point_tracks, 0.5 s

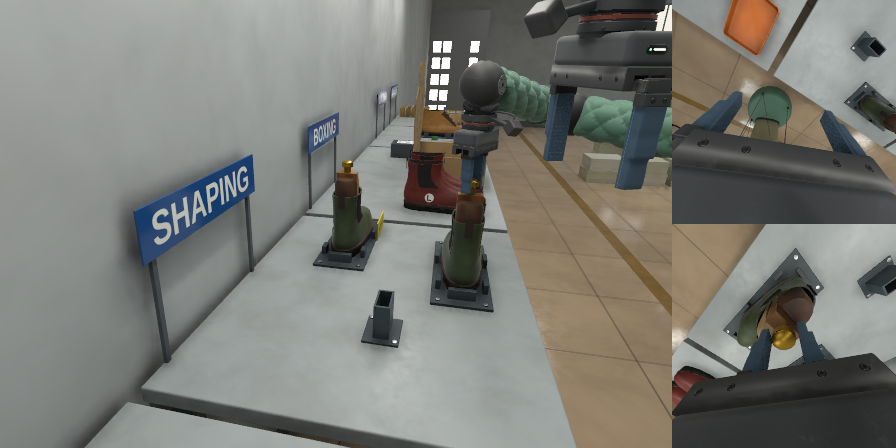R 291 -83 951, 0 93 36, -69 26 -67, 37. L 260 -64 457, 0 94 35, -11 -35 93, 110. Camera 502, 0 -94 -35
0: (476.6, 128.0, 0.908)
1: (476.8, 181.9, 0.970)
2: (463.9, 187.2, 0.932)
10: (612.7, 34.0, 0.414)
11: (551.1, 148.3, 0.517)
12: (633.5, 176.3, 0.396)

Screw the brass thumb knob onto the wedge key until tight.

0: (476.8, 127.8, 0.908)
1: (468.8, 182.0, 0.968)
2: (472.5, 186.9, 0.932)
10: (612.7, 34.2, 0.414)
11: (551.0, 148.4, 0.517)
12: (633.4, 176.5, 0.396)
